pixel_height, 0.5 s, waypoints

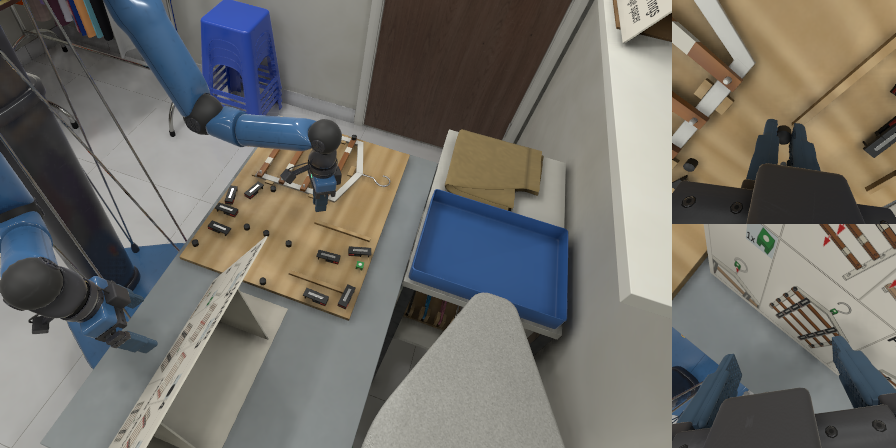R -303 784 357, 40 90 16, 49 -6 -87, 94. L 30 852 735, 1 100 -1, 25 -1 -97, 15. Base. Camera 920, 7 78 62, 100 -8 0

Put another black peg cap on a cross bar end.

R139322137 L326183067501501501485 B500500500
